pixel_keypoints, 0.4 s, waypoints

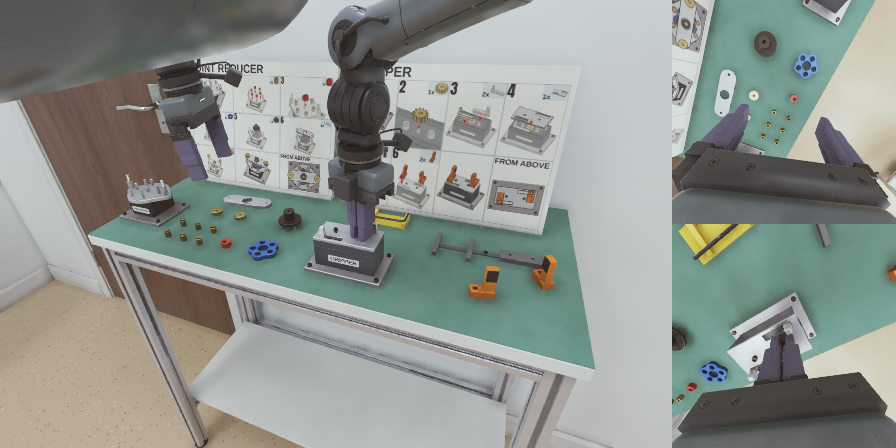R 43 11 624, 5 85 53, 74 32 -59, 7. L -228 -115 681, 18 84 50, -16 53 -83, 94. Base. Camera 415, -5 -85 -52

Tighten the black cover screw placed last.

R523408502522503501527512500 L350306499 B500501500
